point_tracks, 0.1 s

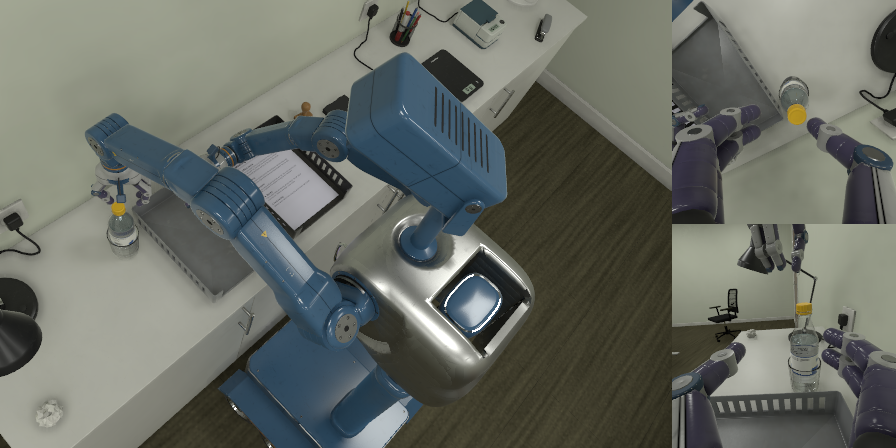R -403 -86 1464, -67 56 -49, -72 -67 20, 78, tips 0 -48 145, 12 47 146, -12 47 146. L -484 -59 1316, -20 47 86, -96 8 -27, 46, tips 0 32 145, 12 -31 147, -12 -32 147. Camera 1501, 23 -48 -85
0: (213.1, 165.0, 1.523)
1: (189.6, 201.9, 1.454)
2: (164.2, 176.6, 1.474)
3: (0.000, -0.048, 0.145)
4: (0.012, 0.047, 0.146)
5: (-0.012, 0.047, 0.146)
10: (117.0, 168.2, 1.213)
11: (108.2, 198.4, 1.307)
12: (138.9, 196.3, 1.325)
13: (0.000, 0.032, 0.145)
14: (0.012, -0.031, 0.147)
15: (-0.012, -0.032, 0.147)

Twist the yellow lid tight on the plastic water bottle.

0: (212.9, 164.8, 1.522)
1: (189.4, 201.6, 1.453)
2: (164.1, 176.3, 1.473)
10: (125.2, 169.7, 1.194)
11: (115.8, 200.5, 1.287)
12: (147.0, 198.2, 1.305)
13: (0.000, 0.033, 0.145)
15: (-0.012, -0.031, 0.147)
